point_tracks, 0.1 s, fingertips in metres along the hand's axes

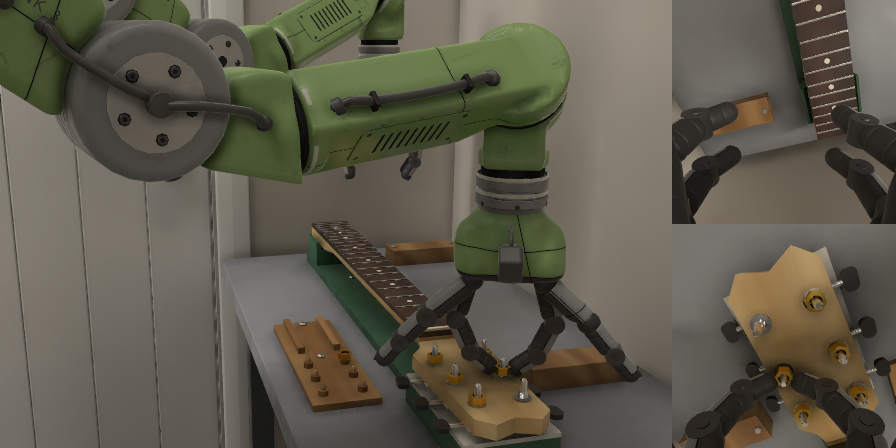R 148 129 710, 1 97 25, -99 -4 17, 126, tips 18 -104 128, 18 103 128, -18 12 145, -18 -13 145. L 62 -82 1179, 0 97 24, -100 -1 3, 66, tips 19 41 146, 18 -41 146, -18 -41 146, -18 41 146. Base. Camera 1222, 0 -97 -24
0: (508.3, 238.6, 0.680)
1: (587.4, 374.6, 0.698)
2: (419.3, 363.7, 0.722)
3 thumb: (0.018, -0.104, 0.128)
4 index: (0.018, 0.103, 0.128)
5 middle: (-0.018, 0.012, 0.145)
6 ring: (-0.018, -0.013, 0.145)
10: (377.9, 84.8, 1.149)
11: (347.9, 167.1, 1.180)
12: (406.2, 167.4, 1.177)
13 thumb: (0.019, 0.041, 0.146)
14 index: (0.018, -0.041, 0.146)
15 middle: (-0.018, -0.041, 0.146)
16 ring: (-0.018, 0.041, 0.146)
base: (0.000, 0.000, 0.000)

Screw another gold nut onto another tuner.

0: (499.1, 239.3, 0.683)
1: (571.7, 391.9, 0.669)
2: (421.6, 350.0, 0.755)
3 thumb: (0.018, -0.103, 0.128)
4 index: (0.018, 0.104, 0.129)
5 middle: (-0.018, 0.008, 0.143)
6 ring: (-0.018, -0.010, 0.144)
10: (377.9, 84.6, 1.149)
11: (347.6, 167.0, 1.179)
12: (406.4, 167.2, 1.177)
14 index: (0.018, -0.042, 0.146)
15 middle: (-0.018, -0.042, 0.146)
16 ring: (-0.018, 0.042, 0.146)
